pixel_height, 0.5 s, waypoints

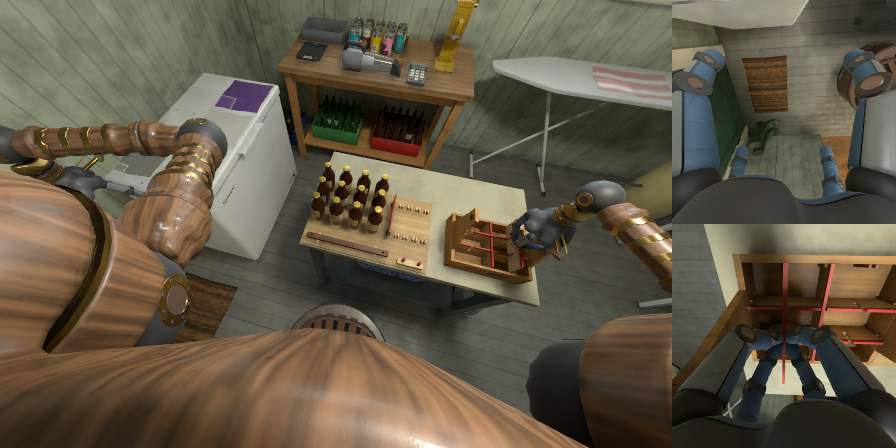R 661 744 315, 3 100 0, -50 2 86, 4, tips 0 -12 177, 12 1 177, 2 11 178, -11 -2 177. L -739 641 382, 0 100 -1, 90 0 44, 195, tips 0 110 179, 110 0 179, 0 -110 179, -110 0 179. Base. Camera 878, 0 89 46, 100 0 0

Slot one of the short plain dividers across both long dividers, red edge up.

R518241129501500499496t501524482i465493472m495464471r535509473 L113210238500500500500 B500500500
